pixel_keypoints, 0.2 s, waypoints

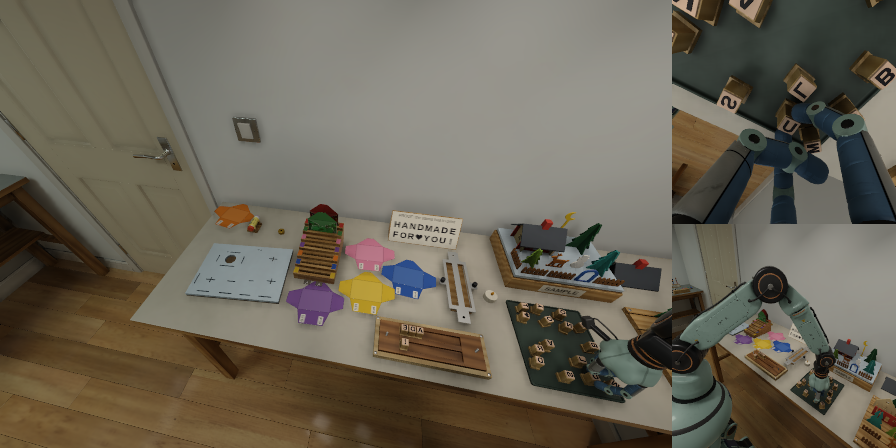R 622 368 621, 1 71 71, 99 9 -10, 26, tips 0 29 102, 16 8 147, -15 8 147. Base. Head 11 44. Camera 737, 0 -71 -70

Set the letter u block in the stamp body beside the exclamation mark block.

R797698490749722490763725493i494499498m507500497 B500500500
